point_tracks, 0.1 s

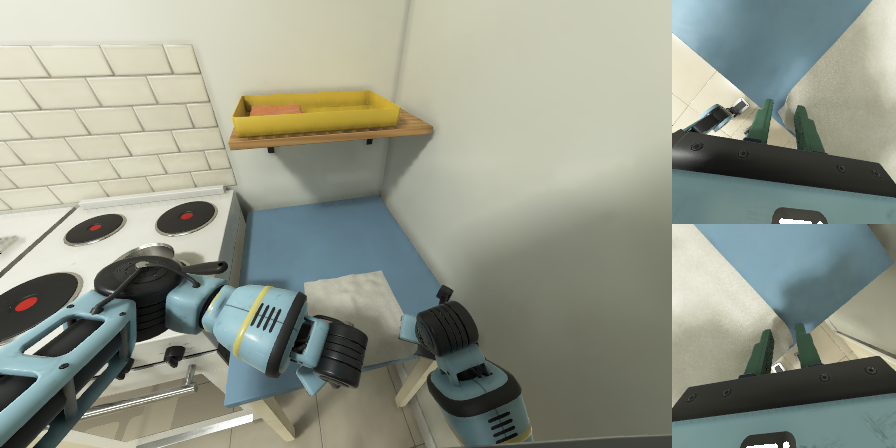R 201 277 545, 10 51 85, 96 18 -22, 29. L -40 313 501, -23 57 79, 73 -43 52, 29. Base. Head -3 40. Camera 1400, 0 -76 -64
0: (430.4, 331.8, 0.443)
1: (407.2, 333.8, 0.551)
2: (428.0, 339.6, 0.540)
10: (328.3, 358.3, 0.406)
11: (325.5, 354.9, 0.514)
12: (308.5, 371.6, 0.488)
base: (0.000, 0.000, 0.000)
head: (-0.048, 0.700)

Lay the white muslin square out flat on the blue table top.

0: (432.0, 328.3, 0.436)
1: (408.1, 331.2, 0.544)
2: (429.2, 337.0, 0.533)
10: (328.1, 355.5, 0.397)
11: (325.3, 352.7, 0.505)
12: (308.1, 369.5, 0.480)
